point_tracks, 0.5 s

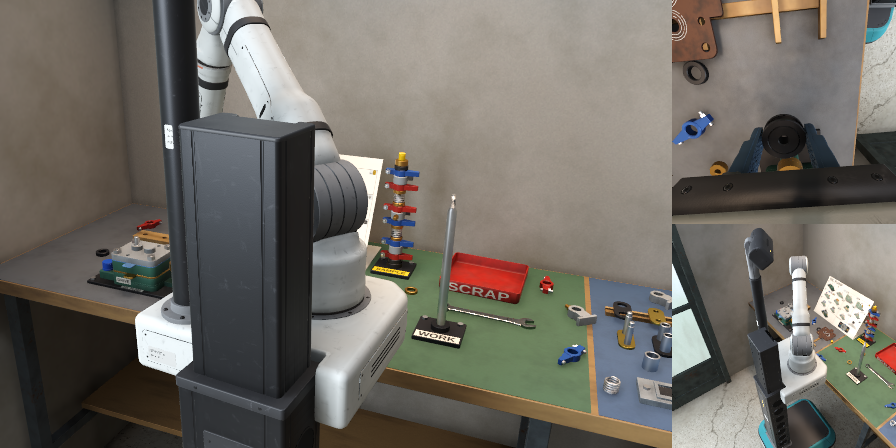R -301 85 1382, -3 94 35, -34 32 -88, 47. Base. Camera 1459, 3 -94 -35
0: (200.1, 210.6, 1.340)
1: (210.3, 255.0, 1.412)
2: (194.5, 266.1, 1.352)
base: (0.000, 0.000, 0.000)

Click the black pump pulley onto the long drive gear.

0: (160.2, 186.9, 1.353)
1: (171.1, 232.8, 1.421)
2: (156.3, 241.3, 1.370)
base: (0.000, 0.000, -0.001)
